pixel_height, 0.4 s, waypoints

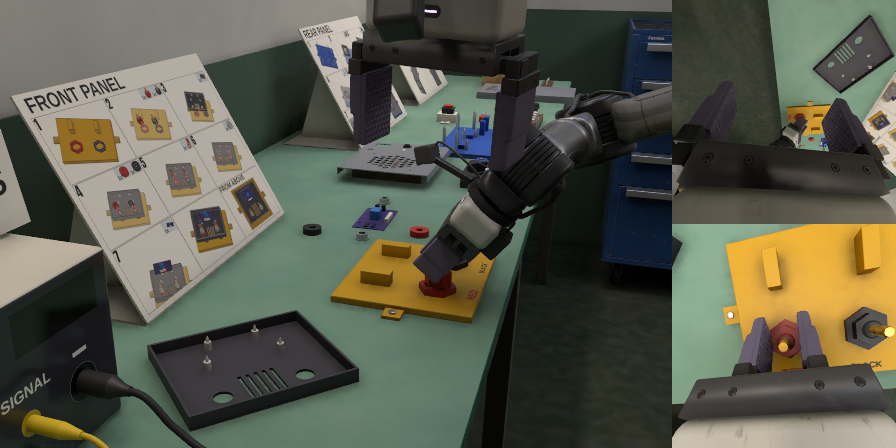R 125 361 851, -58 79 21, 33 0 94, 29. L 71 116 501, -1 100 5, -84 -4 55, 94. Camera 410, 0 34 94, 100 0 0

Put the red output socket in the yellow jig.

R432266041500500501491 L436133294500500500500
